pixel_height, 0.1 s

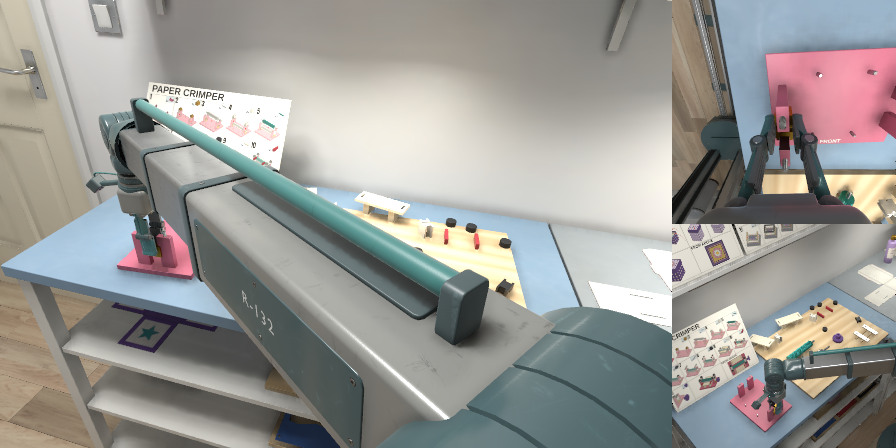R -340 464 660, 0 100 1, 16 -1 99, 20. Base. Camera 529, 3 52 85, 100 -5 0

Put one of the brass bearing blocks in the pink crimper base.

R155253039499501501480
